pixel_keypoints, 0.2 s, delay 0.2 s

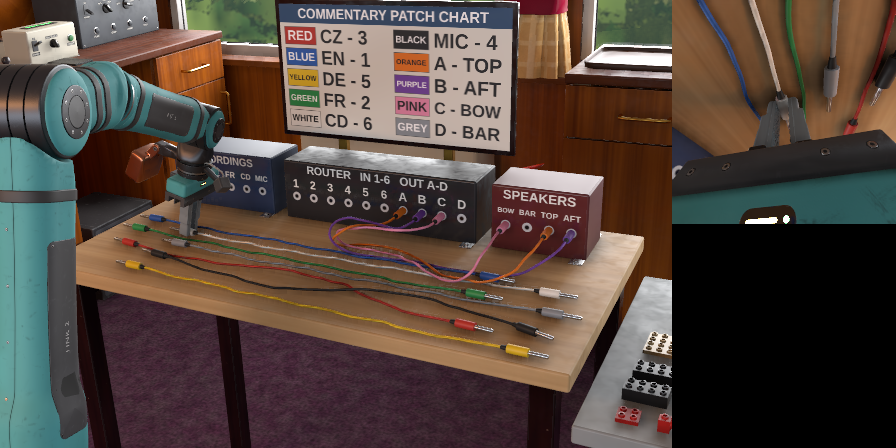R -297 7 1756, -16 87 46, -47 34 -81, 13. Camera 648, -5 -93 -36

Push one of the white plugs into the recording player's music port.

R358416498357493495350498501
